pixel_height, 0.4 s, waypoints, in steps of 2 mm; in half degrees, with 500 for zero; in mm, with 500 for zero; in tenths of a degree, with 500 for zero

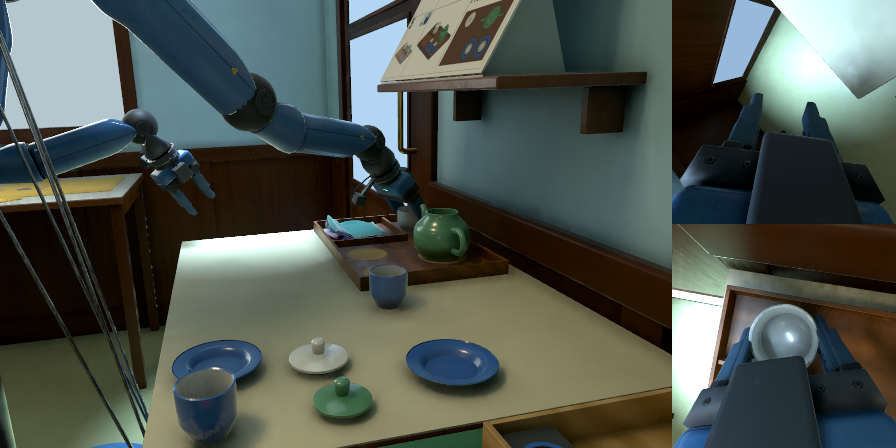R 173 288 1204, 49 81 32, 55 0 -83, 70. L -336 244 1240, 42 83 36, -63 55 -55, 50. Base. Camera 1088, -1 24 97, 100 3 0

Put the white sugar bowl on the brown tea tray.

R413215400500500500518 L199200422500500500500 B500500500
